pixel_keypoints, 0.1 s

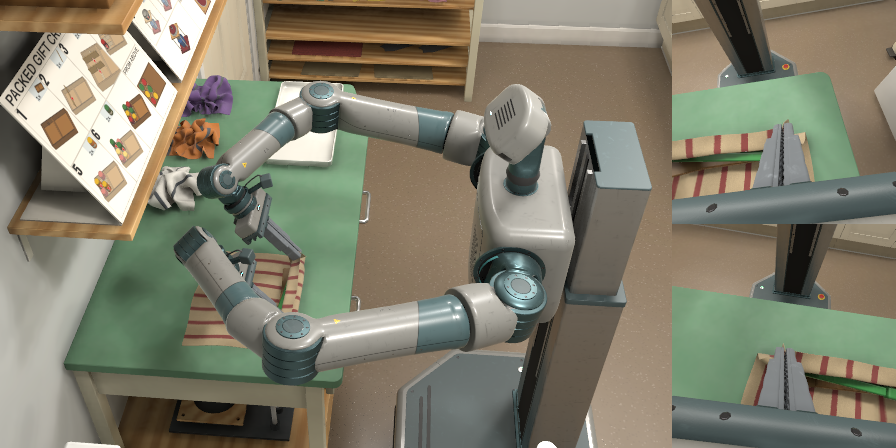R -97 66 1866, 62 61 50, -10 68 -72, 2. L -117 206 1722, 62 61 49, -10 68 -72, 2. Base. Camera 2195, -2 -73 -69

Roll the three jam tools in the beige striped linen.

R415500507452538505450551503 L397600507437653503438638505 B500500500
